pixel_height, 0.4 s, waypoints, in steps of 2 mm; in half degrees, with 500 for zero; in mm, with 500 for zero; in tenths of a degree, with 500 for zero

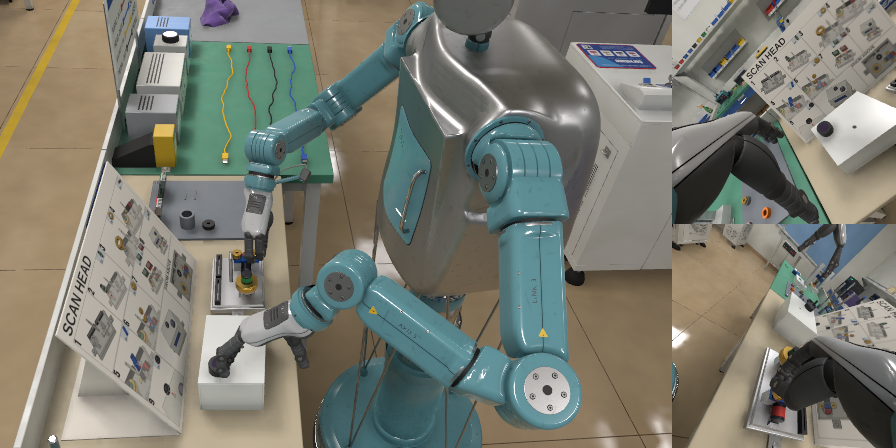R -85 910 976, 0 100 -1, -20 -1 -98, 0, tips 24 47 119, 22 52 123, 7 58 124. L -40 788 602, -1 100 0, 99 1 12, 96, tips 15 12 123, 21 -106 124, 4 -107 125. Base. Camera 1775, 6 64 77, 100 -9 0

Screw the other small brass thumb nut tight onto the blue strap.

R255246440501498500509t495487504i500502500m500504501 L264362493500500500500t500500500m500500500
